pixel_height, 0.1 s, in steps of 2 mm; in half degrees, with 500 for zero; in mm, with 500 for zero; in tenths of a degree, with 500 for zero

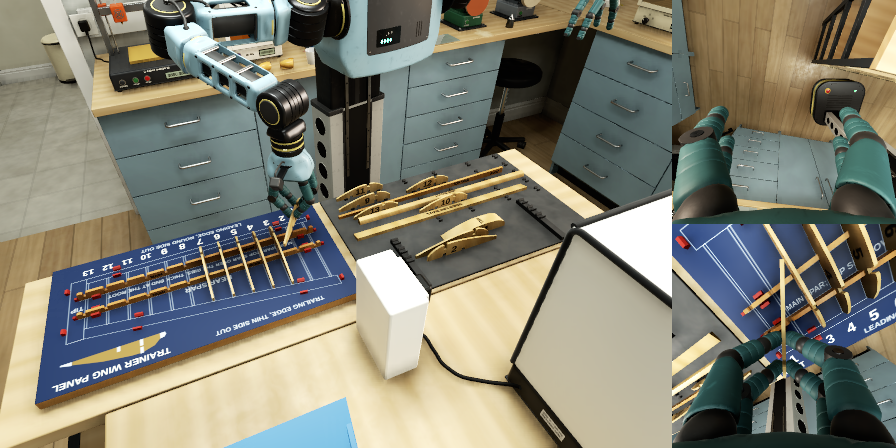R -99 533 666, 0 100 1, -98 0 20, 0, tips 19 -7 130, 19 7 130, -19 8 131, -19 -7 131. L 669 371 1198, 0 100 0, -83 0 -55, 112, tips 19 66 131, 19 -66 131, -19 -66 131, -19 66 131. Base. Camera 1482, -2 66 75, 100 3 0

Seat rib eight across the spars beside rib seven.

R264216475499480500500t500510495i500483491m500481490r500518490 L589027555500500500500 B500500500
